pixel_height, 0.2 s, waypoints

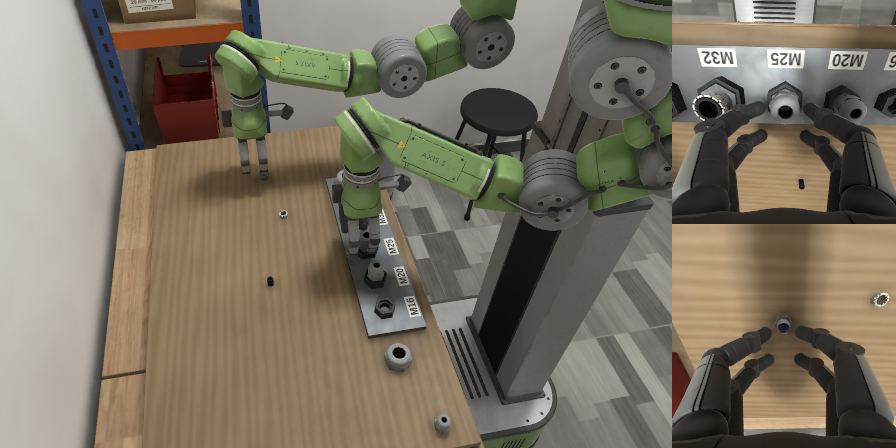R -170 771 922, 0 100 0, 18 0 -98, 25, tips 18 -21 147, 18 20 147, -18 20 147, -18 -20 147. L 49 768 702, 0 100 0, 19 0 -98, 41, tips 18 29 147, 18 -29 147, -18 -28 146, -18 28 146. Base. Camera 832, 1 72 69, 100 -1 0

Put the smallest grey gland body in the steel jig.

R253161062500500500499t500500500i500501500m500500500r500501500 L359239064500442500501t500500500m500500500r500499500 B500500500
